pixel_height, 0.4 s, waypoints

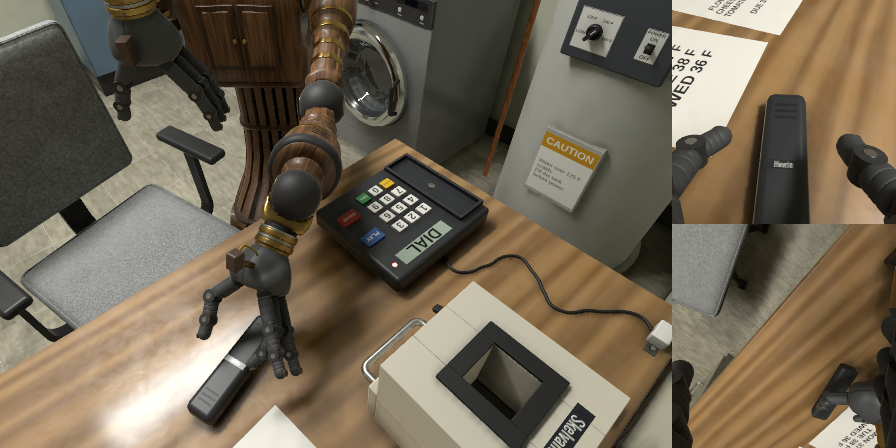R -259 350 554, 0 100 0, 100 0 -7, 126, tips 0 -75 145, 23 74 147, 0 74 147, -23 74 147. L -168 558 282, -41 53 -74, -86 6 51, 74, tips 0 47 145, 23 -99 132, 0 -45 147, -23 -99 132. Camera 640, -2 74 67, 100 3 0

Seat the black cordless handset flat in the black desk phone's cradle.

R170111290500500500500 L235352049500499500488t500494500i500497497m500506500r500497497
